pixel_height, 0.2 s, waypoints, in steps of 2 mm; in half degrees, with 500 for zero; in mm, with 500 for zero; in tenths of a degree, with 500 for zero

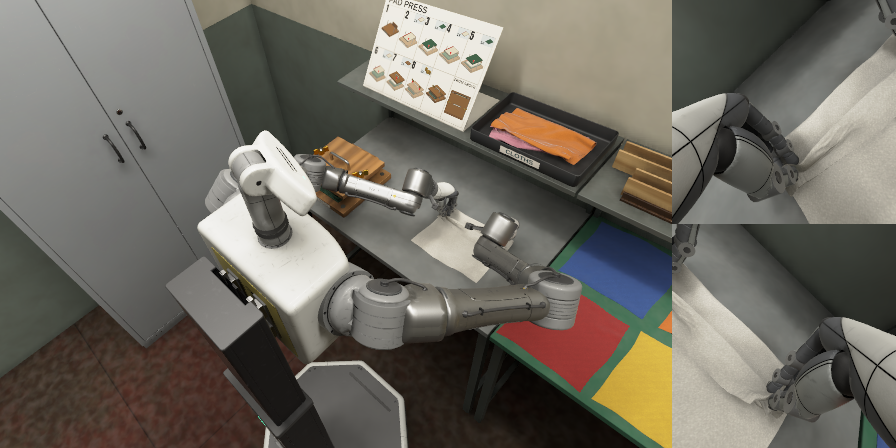R 356 1240 907, 0 100 0, 54 0 84, 0, tips 17 40 135, 26 53 135, 6 52 136, -11 47 60. L 210 1241 1056, 0 100 0, -85 0 -53, 0, tips 17 -43 133, 25 -58 135, 6 -56 133, -11 -47 60. Base. Camera 2050, -10 76 64, 99 14 0

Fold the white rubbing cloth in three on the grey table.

R499238412501500499501t503524491i497491496m500490494r500499500 L445207412500500499500t501484494i498508497m500506497r500500500 B500500500
